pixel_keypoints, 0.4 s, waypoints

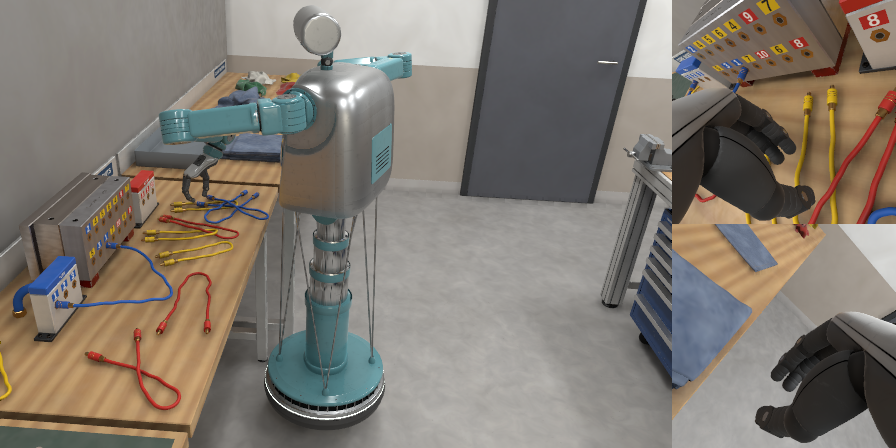R -52 -459 2407, -4 89 45, 7 -45 89, 28, tips 15 26 124, 21 68 126, 4 68 125. L -449 -93 1896, -2 89 46, 69 -32 65, 35, tips 16 -22 125, 21 -72 125, 5 -72 125. Base. Camera 919, 4 -89 -45

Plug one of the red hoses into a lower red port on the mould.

R488290500486334502487332498t500500500i500500499m500500500 L334415523342462521333468522t499497500i500504500m500504500 B500500500
